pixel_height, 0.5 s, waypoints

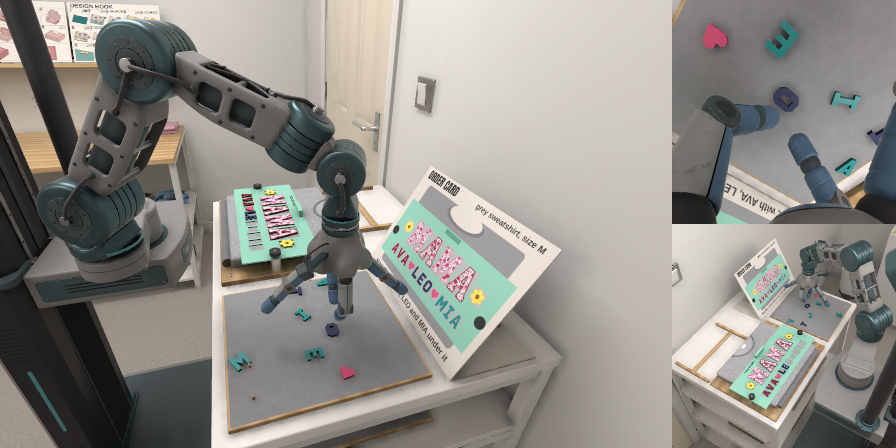R 11 436 481, -1 100 1, -23 -1 97, 19, tips 0 -19 157, 124 0 138, 0 19 157, -124 0 138. Base. Camera 507, 1 49 87, 100 -2 0

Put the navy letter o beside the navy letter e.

R331322031499497499501t500500500i500500501m500501500r500500500 B500500500
